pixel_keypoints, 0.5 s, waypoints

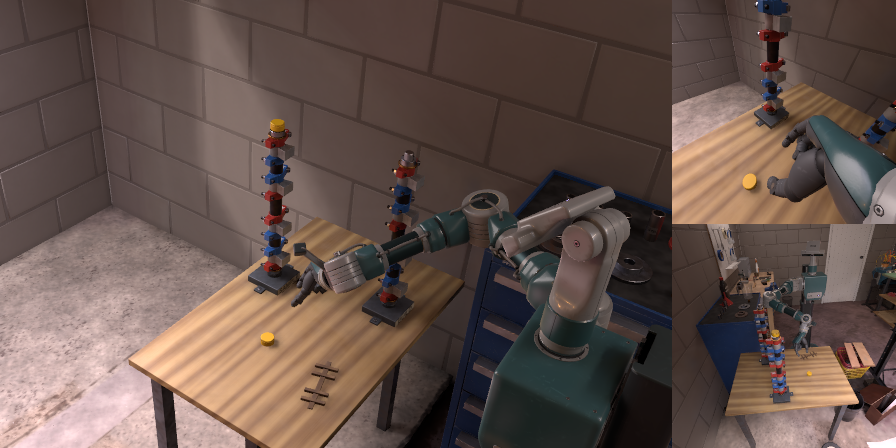R -86 158 1690, -56 64 53, 15 -55 82, 32, tips 15 14 124, 15 79 125, 7 44 74, -10 40 66, -22 39 59. Base. Camera 1248, 6 -82 -57

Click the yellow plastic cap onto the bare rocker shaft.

R459614535432666536436648532t500500500i500500500m500500500r500500500l500500500 B500500500
